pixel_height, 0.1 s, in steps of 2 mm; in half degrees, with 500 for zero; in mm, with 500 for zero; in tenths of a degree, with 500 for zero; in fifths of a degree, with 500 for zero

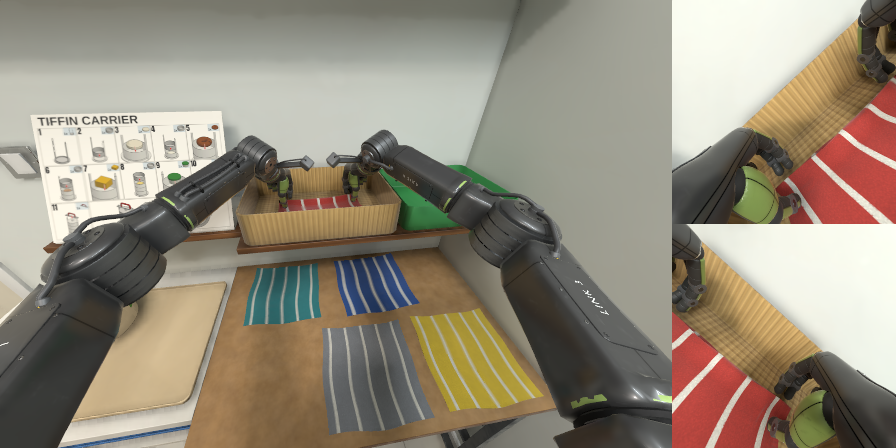R 47 321 631, -4 99 17, -26 -17 95, 28, tips 15 25 124, 24 67 125, 6 69 125, -10 41 62, -21 40 56. L -152 326 602, -1 99 17, 0 17 -99, 29, tips 15 -25 125, 24 -69 125, 6 -68 125, -10 -41 63, -22 -39 57. Base. Head -9 34. Camera 1453, 0 57 82, 100 0 0

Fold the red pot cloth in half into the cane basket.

R350193566500500500501t500500500i500501500m500500500r500500503l500500503 L285198564500500500501t500500500i500500499m500500500r500501502l501500503 B500500500
